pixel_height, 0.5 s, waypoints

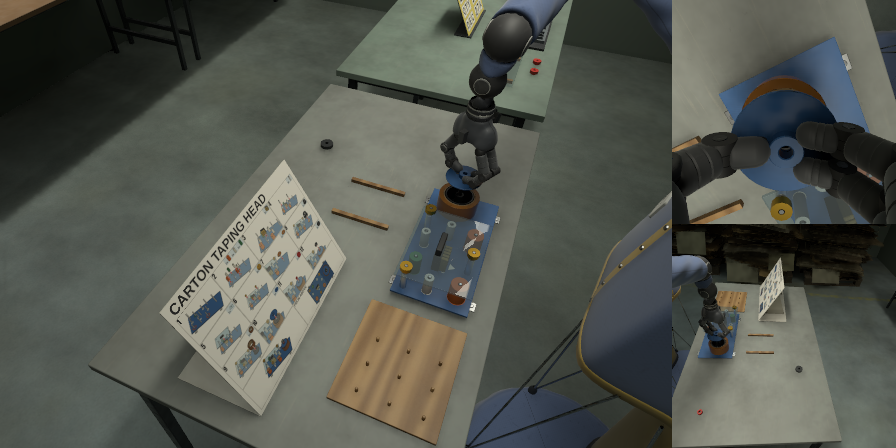R 324 769 896, 1 100 -1, 60 -1 -80, 18, tips 0 -22 158, 15 18 160, -15 19 160. Base. Camera 903, 0 73 69, 100 0 0

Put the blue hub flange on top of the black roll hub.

R460186096500500499485t500504498i500496498m500495498 B500500500
